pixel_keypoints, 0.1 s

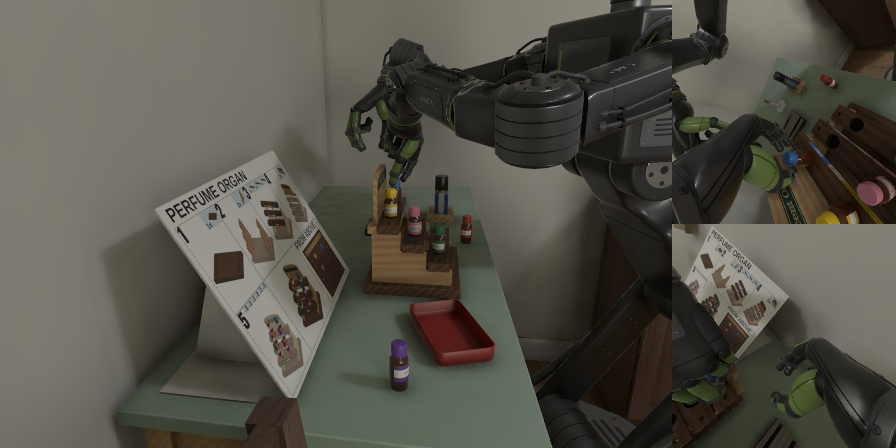R 81 -181 1025, 8 99 12, -97 11 -20, 32, tips 15 23 124, 24 70 126, 6 70 126, -10 40 66, -21 39 60. L 128 -99 939, -28 85 44, -43 30 -85, 31, tips 15 -24 124, 24 -70 125, 6 -70 125, -10 -40 64, -22 -40 58. Base. Camera 1185, -4 -95 -31

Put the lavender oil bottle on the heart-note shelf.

R530299500546379501522381499i500500500m500500500r500500499l500500500 L582333492557419495564413490t500500500i500500500m500499500r500500502l500501501 B500500500
